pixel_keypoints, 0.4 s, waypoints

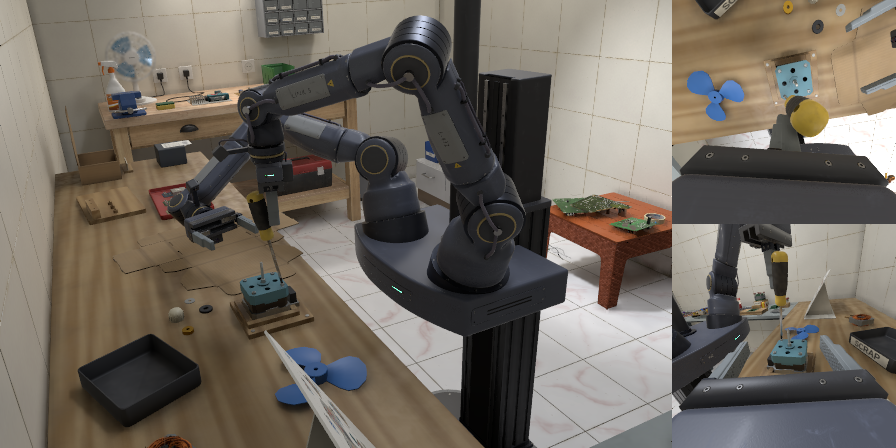R -229 27 1261, 65 28 -71, -76 31 -57, 102. L -122 -11 1121, 6 92 38, -15 -37 92, 0. Base. Camera 640, -5 -92 -38

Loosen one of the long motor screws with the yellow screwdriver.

R382492461424497444394517465 L431403500437488500438493500 B500500500
